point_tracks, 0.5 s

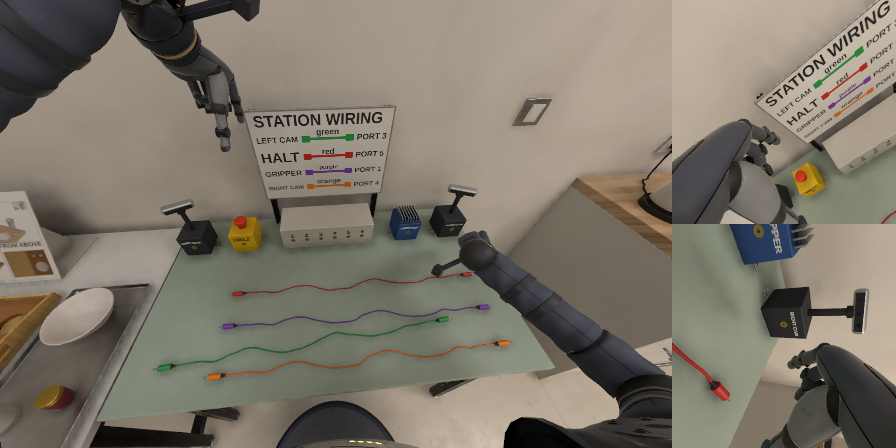R 437 102 691, 68 50 54, -3 -71 71, 72, tips 15 -12 123, 15 105 124, 6 43 75, -10 40 66, -21 39 60. L -187 -173 408, 0 70 71, 8 71 -70, 72, tips 15 12 123, 15 -105 124, 6 -44 75, -10 -40 66, -21 -39 60. Base. Camera 663, 0 -70 -71
0: (462.1, 238.1, 0.627)
1: (484.1, 268.8, 0.659)
2: (469.8, 244.7, 0.724)
3: (0.015, -0.012, 0.123)
4: (0.015, 0.105, 0.124)
5: (0.006, 0.043, 0.075)
6: (-0.010, 0.040, 0.066)
7: (-0.021, 0.039, 0.060)
10: (205.1, 44.9, 0.323)
11: (225.7, 139.7, 0.376)
12: (237.9, 118.7, 0.441)
13: (0.015, 0.012, 0.123)
14: (0.015, -0.105, 0.124)
15: (0.006, -0.044, 0.075)
16: (-0.010, -0.040, 0.066)
17: (-0.021, -0.039, 0.060)
base: (0.000, 0.000, 0.000)

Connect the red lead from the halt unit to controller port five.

0: (460.3, 240.7, 0.635)
1: (480.7, 268.6, 0.674)
2: (469.3, 248.9, 0.726)
3: (0.015, -0.003, 0.125)
4: (0.015, 0.098, 0.126)
5: (0.006, 0.044, 0.075)
6: (-0.010, 0.041, 0.066)
7: (-0.020, 0.039, 0.060)
10: (220.6, 110.8, 0.378)
11: (229.9, 183.2, 0.435)
12: (238.7, 162.5, 0.489)
13: (0.015, 0.005, 0.124)
14: (0.015, -0.099, 0.125)
15: (0.006, -0.044, 0.074)
16: (-0.010, -0.041, 0.066)
17: (-0.020, -0.039, 0.060)
base: (0.000, 0.000, 0.001)
